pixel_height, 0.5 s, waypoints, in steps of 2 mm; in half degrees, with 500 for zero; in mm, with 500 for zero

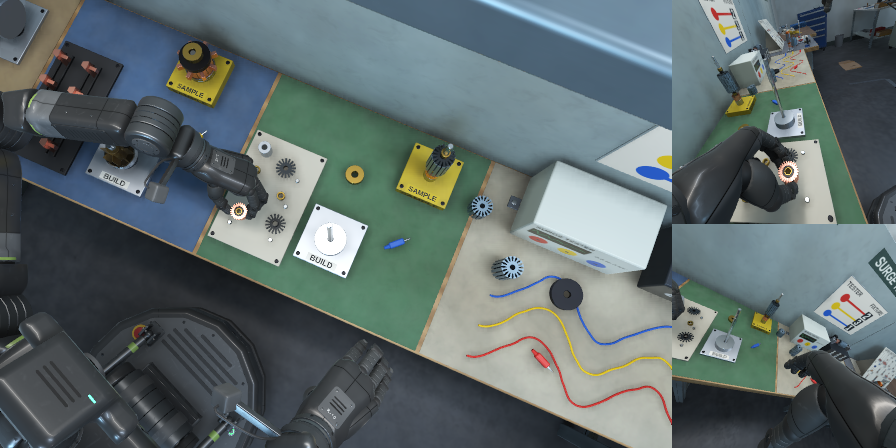R 0 775 -95, 0 100 0, 71 0 71, 96, tips 15 -12 123, 21 106 124, 4 106 125, -13 107 122, -28 104 102. L -173 946 178, -2 93 -37, -100 0 6, 23, tips 15 -26 125, 24 -64 126, 7 -64 125, -10 -41 60, -21 -41 54. Camera 1800, 0 99 16, 100 0 0

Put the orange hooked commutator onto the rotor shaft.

R336377512 L280205468500475500485t501491498i499506499m500501500r500499498l500501500
